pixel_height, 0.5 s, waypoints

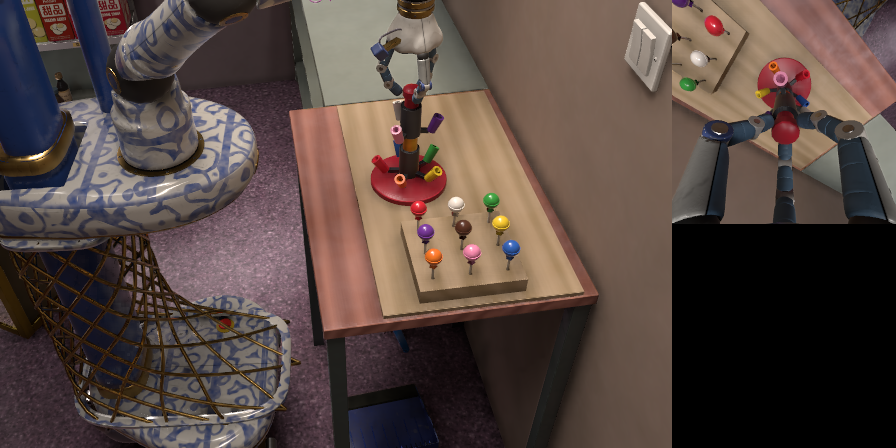R 107 696 1074, 0 100 1, -29 -1 96, 31, tips 0 -22 145, 22 13 145, -20 13 147. Base. Camera 916, -3 69 73, 100 4 0

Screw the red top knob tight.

R411089219500500500513t500492501i504503501m493502499 B500500500
